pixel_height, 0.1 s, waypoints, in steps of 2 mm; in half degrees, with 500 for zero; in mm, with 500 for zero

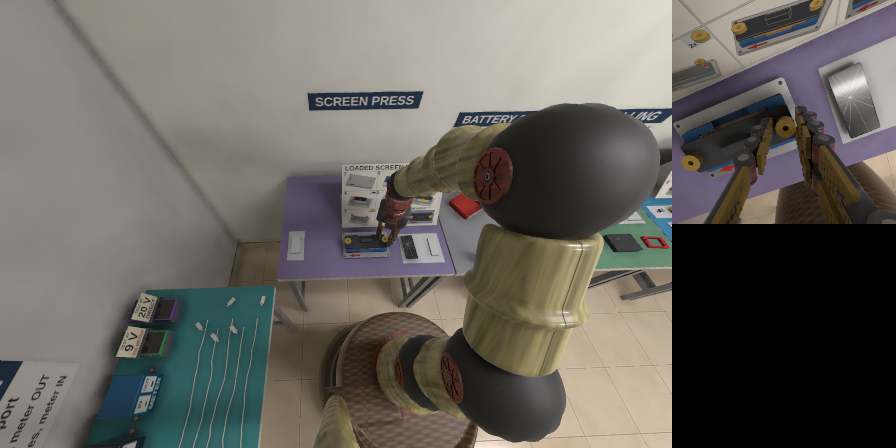R 175 741 407, 0 100 -1, 95 0 -31, 27. Camera 1505, 0 85 53, 100 0 0

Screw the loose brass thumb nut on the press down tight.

R384236382500580500491
